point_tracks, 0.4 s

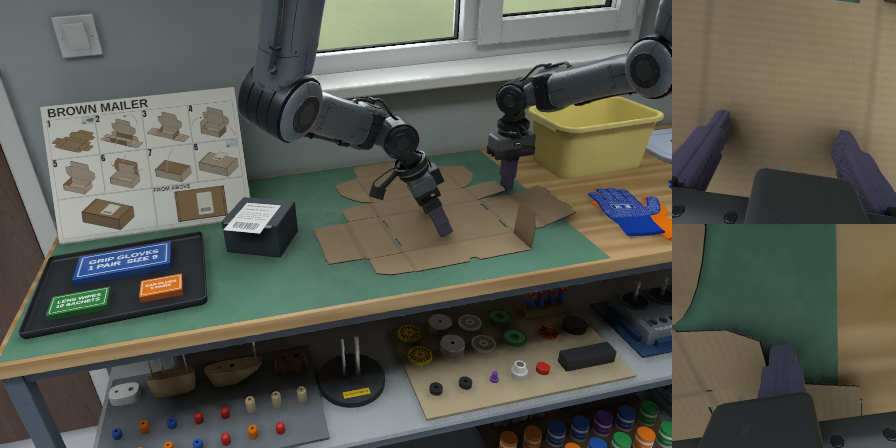R 406 -98 1261, 5 87 49, 97 -16 18, 0. L 215 -14 1134, 46 74 49, 15 48 -86, 94. Base. Camera 1376, -6 -87 -49
0: (511.3, 133.7, 1.203)
1: (502.1, 182.5, 1.259)
2: (509.7, 181.2, 1.263)
10: (413.9, 172.3, 1.075)
11: (444.5, 229.6, 1.085)
12: (427.4, 204.6, 1.183)
base: (0.000, 0.000, 0.000)

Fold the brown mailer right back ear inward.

0: (505.6, 127.4, 1.191)
1: (496.4, 176.9, 1.248)
2: (504.2, 175.7, 1.252)
10: (414.5, 175.1, 1.077)
11: (445.0, 232.4, 1.086)
12: (428.2, 207.1, 1.185)
